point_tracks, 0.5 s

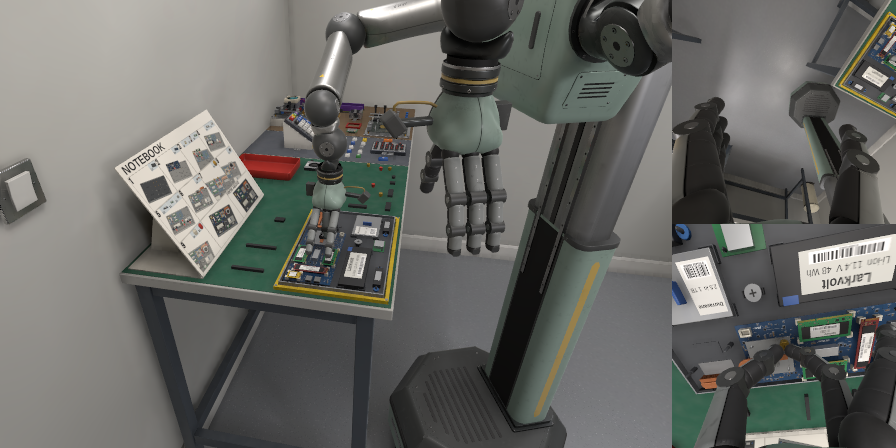R -14 22 1053, 0 85 52, -26 50 -82, 0, tips 0 -10 145, 23 99 132, 0 8 146, -23 99 132. L 142 -20 535, 0 86 52, -17 -51 84, 126, tips 0 76 145, 23 -74 147, 0 -74 147, -23 -74 147. Base. Camera 620, 0 -85 -52
0: (329.1, 188.7, 0.990)
1: (330.6, 229.9, 1.061)
2: (328.3, 234.1, 1.045)
3: (0.000, -0.010, 0.145)
4: (0.023, 0.099, 0.132)
5: (0.000, 0.008, 0.146)
6: (-0.023, 0.099, 0.132)
10: (462.3, 113.0, 0.472)
11: (426.8, 182.3, 0.596)
12: (473.4, 238.6, 0.473)
13: (0.000, 0.076, 0.145)
14: (0.023, -0.074, 0.147)
15: (0.000, -0.074, 0.147)
16: (-0.023, -0.074, 0.147)
base: (0.000, 0.000, 0.000)

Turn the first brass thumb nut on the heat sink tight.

0: (329.6, 188.6, 0.990)
1: (326.6, 230.4, 1.059)
2: (332.6, 233.4, 1.047)
3: (0.000, -0.007, 0.144)
4: (0.023, 0.100, 0.131)
5: (0.000, 0.004, 0.145)
6: (-0.023, 0.098, 0.133)
10: (463.2, 113.1, 0.472)
11: (427.4, 182.4, 0.596)
12: (474.1, 238.8, 0.473)
